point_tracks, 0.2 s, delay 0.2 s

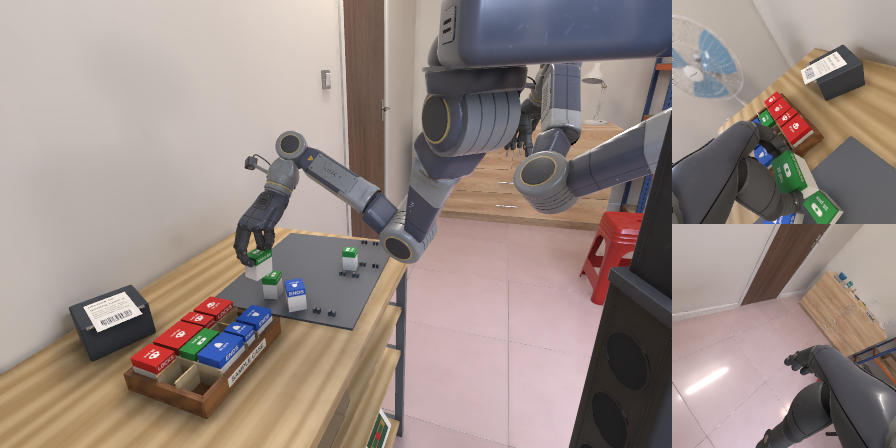R 473 -193 969, 5 93 37, 2 -37 93, 96, tips 15 -12 123, 21 106 124, 4 106 125, -13 107 122, -28 104 102. L -169 65 805, -3 91 40, 52 -33 79, 47, tips 16 -14 124, 24 -77 126, 6 -76 125, -10 -42 56, -22 -41 51. Base. Camera 1259, -5 -93 -37
0: (523.7, 99.7, 0.925)
1: (527.8, 152.7, 0.915)
2: (508.5, 144.5, 1.023)
3: (0.015, -0.012, 0.123)
4: (0.021, 0.106, 0.124)
5: (0.004, 0.106, 0.125)
6: (-0.013, 0.107, 0.122)
7: (-0.028, 0.104, 0.102)
10: (253.2, 200.9, 0.756)
11: (266.8, 247.3, 0.831)
12: (245.4, 259.6, 0.778)
13: (0.016, -0.014, 0.124)
14: (0.024, -0.077, 0.126)
15: (0.006, -0.076, 0.125)
16: (-0.010, -0.042, 0.056)
17: (-0.022, -0.041, 0.051)
base: (0.000, 0.000, 0.000)

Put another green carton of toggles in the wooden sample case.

0: (523.8, 99.7, 0.925)
1: (527.8, 152.7, 0.915)
2: (508.4, 144.5, 1.023)
10: (229.0, 222.2, 0.671)
11: (241.2, 272.8, 0.742)
12: (224.0, 285.9, 0.698)
13: (0.016, -0.024, 0.123)
14: (0.024, -0.073, 0.124)
15: (0.006, -0.072, 0.124)
17: (-0.021, -0.041, 0.051)
